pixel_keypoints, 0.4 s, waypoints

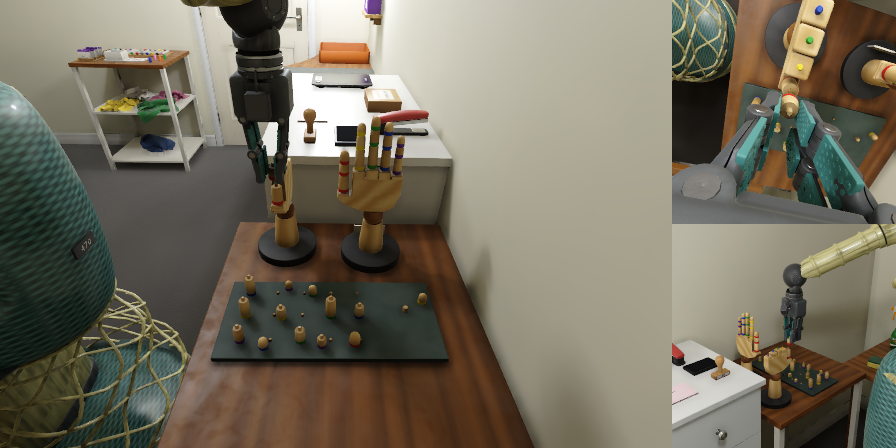R -107 -94 574, -1 81 58, 100 2 -1, 17. Base. Camera 506, 2 -81 -58

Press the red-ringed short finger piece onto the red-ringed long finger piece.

R427304503429414503441415504 B500500500
